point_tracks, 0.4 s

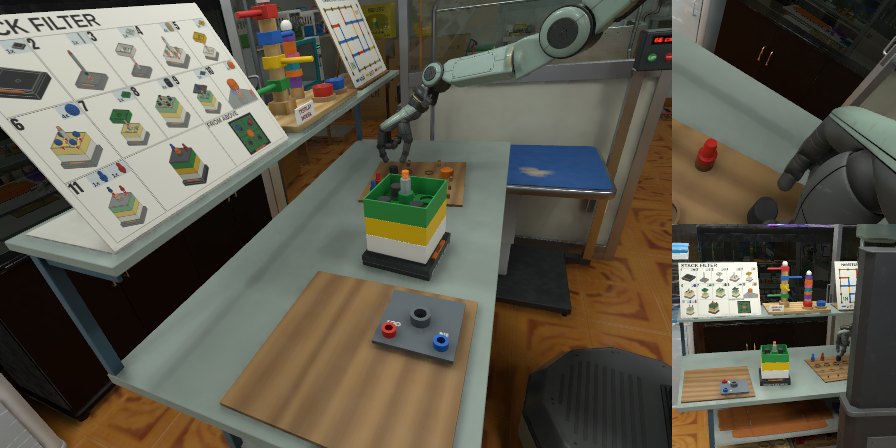R 185 -212 1163, 7 92 39, -92 -10 39, 19, tips 19 30 149, 20 83 150, 8 52 90, -13 48 80. Base. Camera 494, -12 -86 -50
0: (393.0, 117.6, 1.116)
1: (399.2, 156.6, 1.155)
2: (387.3, 156.3, 1.170)
3: (0.019, 0.030, 0.149)
4: (0.020, 0.083, 0.150)
5: (0.008, 0.052, 0.090)
6: (-0.013, 0.048, 0.080)
base: (0.000, 0.000, 0.000)

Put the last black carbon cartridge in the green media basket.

0: (392.5, 126.3, 1.125)
1: (398.6, 164.7, 1.165)
2: (386.8, 164.2, 1.180)
